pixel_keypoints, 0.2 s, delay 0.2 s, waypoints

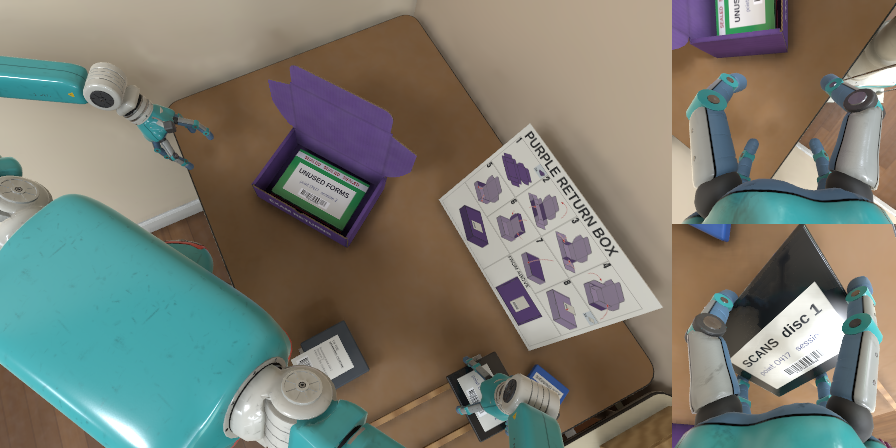R 324 365 893, 1 33 94, -89 43 -14, 120, tips 0 -66 123, 82 0 119, 0 67 124, -78 0 121. L -341 -181 975, 50 41 76, 13 84 -53, 100, tips 0 57 123, 57 0 124, 0 -56 123, -56 0 123. Base. Camera 1018, -1 -33 -94

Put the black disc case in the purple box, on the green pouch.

R662721444666698451614743452t500516502i497500502m500477504r502500501 L311337499353414498356355502t500500500i500500500m500500500r500500500 B499500499
